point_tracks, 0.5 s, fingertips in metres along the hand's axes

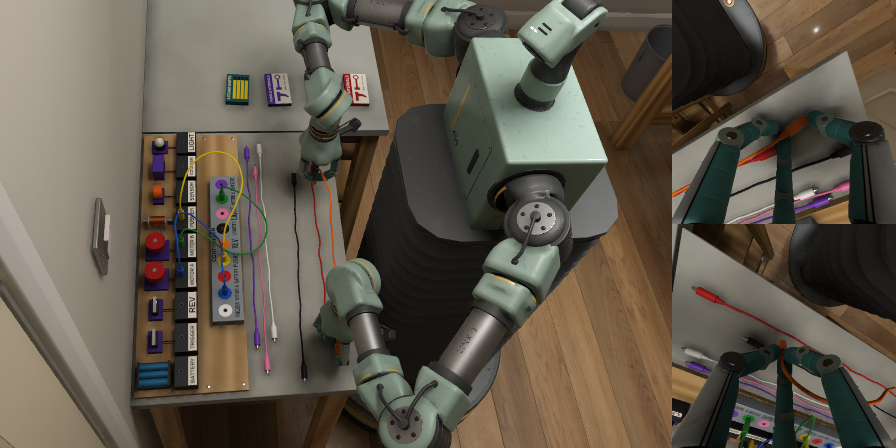R -45 -110 1503, -13 51 85, 12 86 -50, 1, tips 0 -12 147, 5 5 146, -5 4 145. L 3 235 1368, -11 56 82, 11 83 -55, 30, tips 0 38 146, 13 -8 147, -13 -7 146. Base. Camera 1297, 12 -52 -85
0: (320.5, 139.7, 1.401)
1: (314.2, 169.2, 1.508)
2: (315.2, 176.9, 1.498)
3 thumb: (0.000, -0.012, 0.147)
4 index: (0.005, 0.005, 0.146)
5 middle: (-0.005, 0.004, 0.145)
10: (343.9, 313.1, 1.269)
11: (337.9, 351.2, 1.355)
12: (335.1, 328.5, 1.382)
13 thumb: (0.000, 0.038, 0.146)
14 index: (0.013, -0.008, 0.147)
15 middle: (-0.013, -0.007, 0.146)
base: (0.000, 0.000, 0.000)

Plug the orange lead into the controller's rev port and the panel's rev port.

0: (320.5, 139.5, 1.401)
1: (314.2, 169.2, 1.508)
2: (315.2, 176.7, 1.498)
3 thumb: (0.000, 0.002, 0.140)
4 index: (-0.008, -0.005, 0.136)
5 middle: (0.008, -0.005, 0.136)
10: (343.8, 313.3, 1.269)
11: (337.7, 349.9, 1.356)
12: (335.2, 329.9, 1.380)
13 thumb: (0.000, 0.037, 0.146)
14 index: (0.010, -0.005, 0.147)
15 middle: (-0.009, -0.005, 0.146)
